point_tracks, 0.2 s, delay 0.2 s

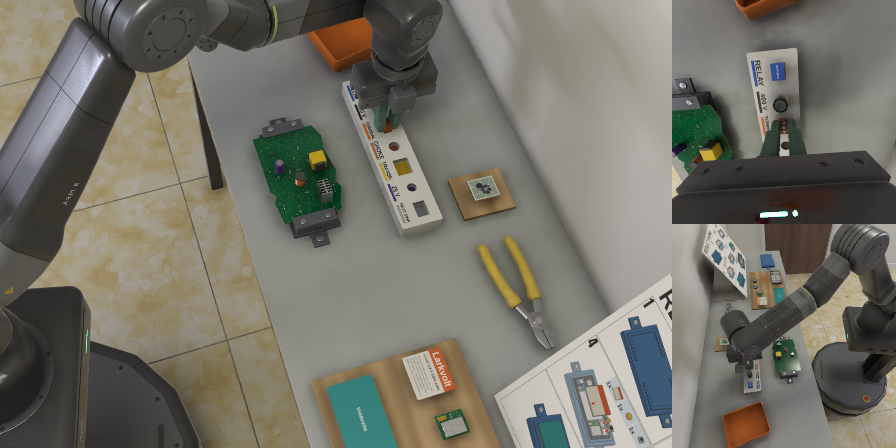R 74 -152 1299, -5 50 86, 95 -24 20, 11. Camera 1091, 3 -50 -87
0: (394.9, 66.6, 1.196)
1: (375.8, 122.1, 1.296)
2: (395.3, 117.6, 1.302)

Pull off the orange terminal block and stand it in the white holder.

0: (394.6, 67.0, 1.196)
1: (369.5, 123.9, 1.294)
2: (401.1, 116.5, 1.304)
